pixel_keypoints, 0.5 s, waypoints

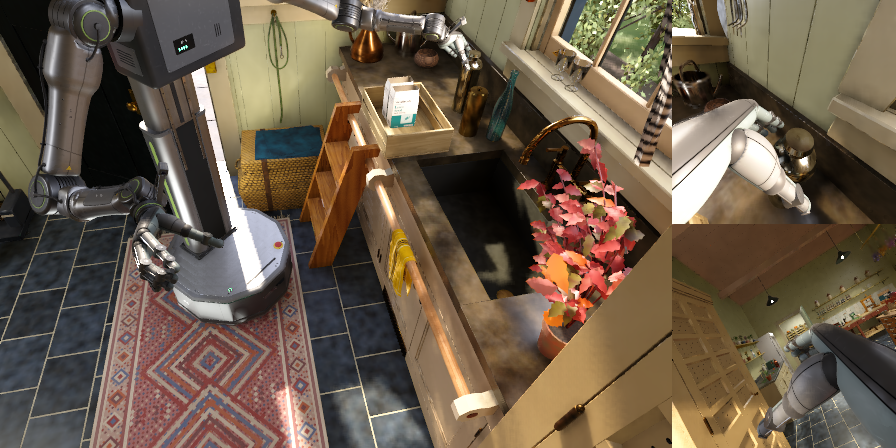R -261 58 777, 89 44 -16, -31 31 -90, 114, tips 18 -13 147, 25 124 148, 5 125 149, -15 125 145, -33 123 122. L 539 -671 1708, 62 65 44, -26 69 -67, 114, tips 18 13 147, 25 -124 148, 5 -125 149, -15 -125 145, -33 -123 122. Camera 1798, 1 -69 -73

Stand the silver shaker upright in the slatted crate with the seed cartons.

R307503500379526500335567500 L619228509633276509634254508t500500500i500500500m500500500
